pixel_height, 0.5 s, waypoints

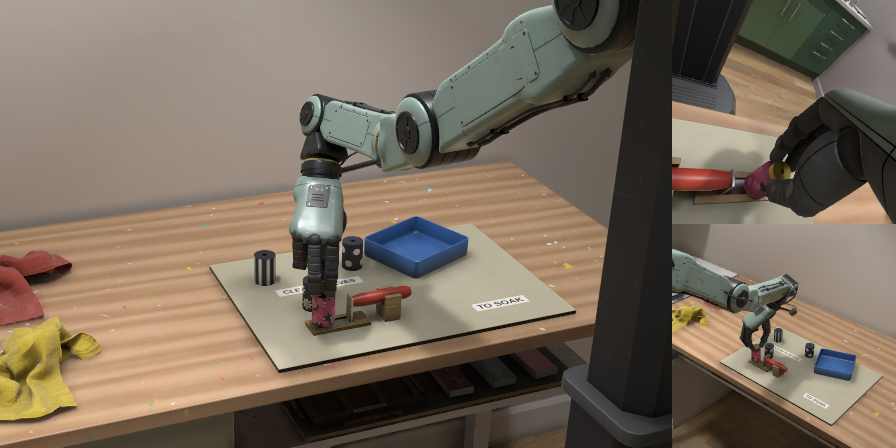R 1 840 1580, -2 100 0, -11 0 -99, 18, tips 19 37 148, 30 73 150, 8 74 149, -14 51 67. Base. Camera 933, 1 42 91, 100 -2 0

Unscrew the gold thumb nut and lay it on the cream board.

R324280094500476498485t499508498i499495499m500496498r500499501 B500500500
